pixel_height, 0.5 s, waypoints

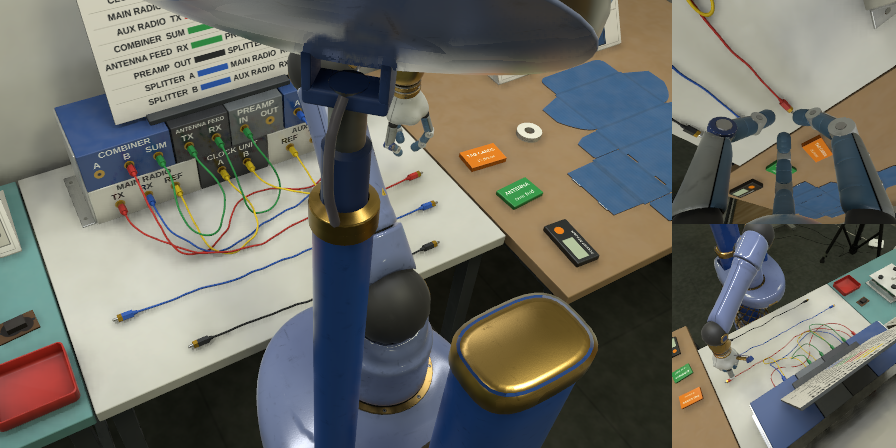R 159 920 1088, 9 99 9, 64 -13 76, 24, tips 0 -20 146, 17 10 147, -18 10 146. Base. Camera 1024, 1 73 68, 100 -2 0

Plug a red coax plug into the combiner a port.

R423159066493537508501t500500500i500500500m500500500 B500500500
